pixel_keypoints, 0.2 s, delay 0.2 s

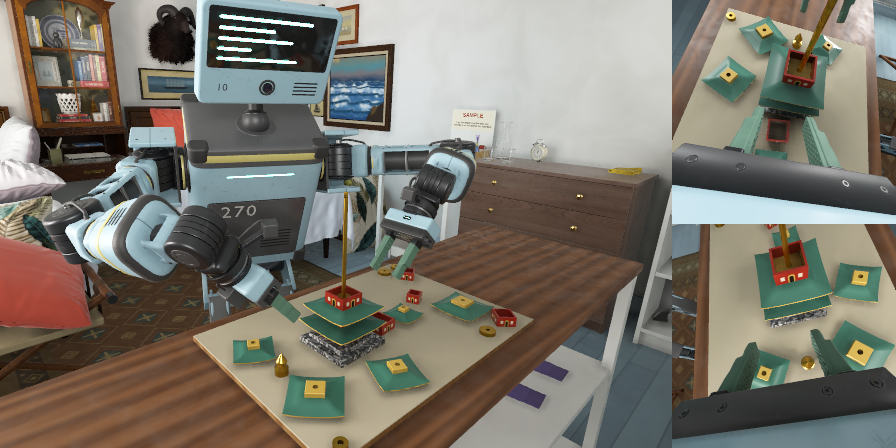R -99 143 734, 47 59 65, 68 23 -70, 65. L 103 88 850, -51 83 -22, -67 -23 71, 49. Base. Camera 477, 2 -96 -29

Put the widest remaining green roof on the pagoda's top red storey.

R400567500 L614495548575558548602572551 B500500500
